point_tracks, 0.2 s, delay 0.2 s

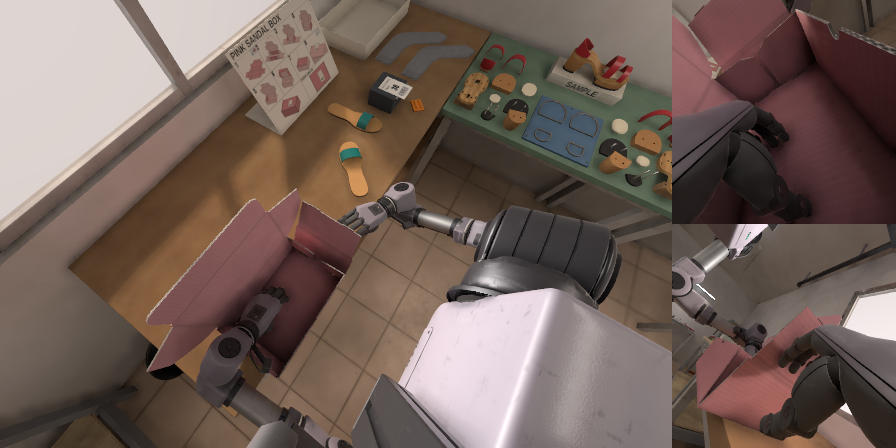R 38 50 714, -69 65 31, -42 -2 -91, 64, tips 15 8 125, 24 85 126, 5 87 125, -14 88 122, -37 88 110. L -173 259 708, 0 36 93, -40 86 -33, 74, tips 16 -1 124, 24 -89 125, 5 -91 125, -15 -92 122, -37 -89 109. Base. Camera 1591, 0 -36 -93
0: (378.1, 212.9, 0.677)
1: (352.8, 239.5, 0.752)
2: (342.2, 240.8, 0.676)
3: (0.015, 0.008, 0.125)
4: (0.024, 0.085, 0.126)
5: (0.005, 0.087, 0.125)
6: (-0.014, 0.088, 0.122)
7: (-0.037, 0.088, 0.110)
10: (264.8, 310.7, 0.596)
11: (268.1, 327.4, 0.693)
12: (283.4, 296.1, 0.724)
13: (0.016, -0.001, 0.124)
14: (0.024, -0.089, 0.125)
15: (0.005, -0.091, 0.125)
16: (-0.015, -0.092, 0.122)
17: (-0.037, -0.089, 0.109)
base: (0.000, 0.000, 0.000)

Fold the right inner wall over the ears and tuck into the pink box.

0: (355.8, 202.8, 0.601)
1: (338.9, 236.1, 0.684)
2: (325.7, 244.1, 0.606)
3: (0.015, 0.006, 0.125)
4: (0.024, 0.091, 0.125)
6: (-0.015, 0.088, 0.122)
7: (-0.037, 0.088, 0.109)
10: (266.6, 311.4, 0.607)
11: (269.6, 327.9, 0.703)
12: (284.4, 297.7, 0.734)
13: (0.015, -0.004, 0.124)
14: (0.024, -0.091, 0.125)
15: (0.005, -0.090, 0.125)
17: (-0.038, -0.092, 0.108)
